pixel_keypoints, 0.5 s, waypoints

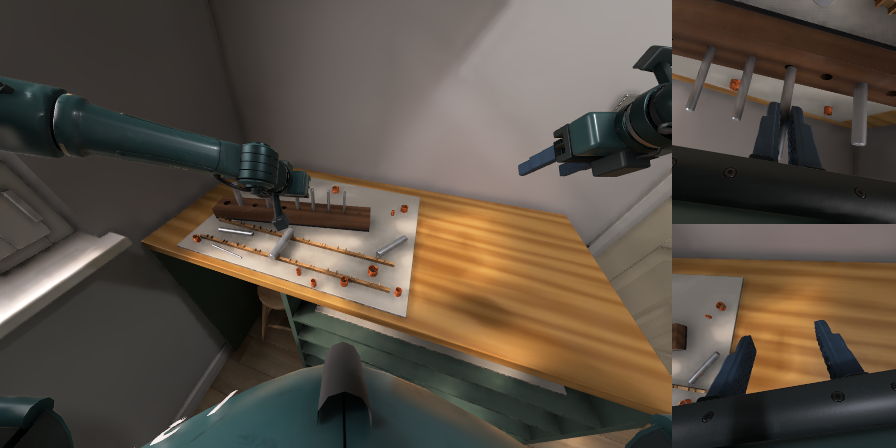R 362 -96 384, 2 14 99, 100 1 -2, 60. L -104 -79 563, 9 5 99, -99 -8 10, 10. Base. Head 1 42. Camera 419, 0 -74 -67

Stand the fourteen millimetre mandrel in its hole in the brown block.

R801355498 L442439512454454508463455510 B500500501 E503500
